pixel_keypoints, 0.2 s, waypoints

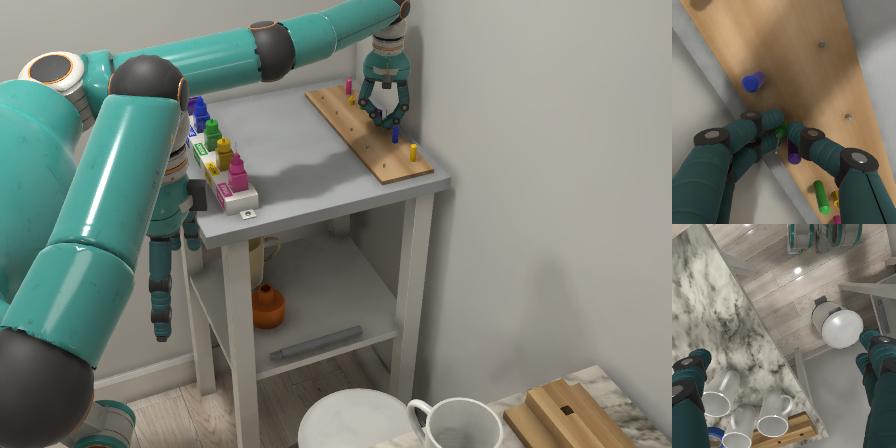R -182 63 915, -2 80 60, 0 -60 80, 126, tips 0 -75 146, 12 74 147, -12 74 147. L 95 -209 1621, -1 80 59, -100 -7 7, 2, tips 0 10 145, 12 -8 146, -12 -9 147. Base. Camera 847, 2 -80 -60

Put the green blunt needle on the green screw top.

R326451500 L543239486536323486544323487t500495498i500503498m500504498 B500500500
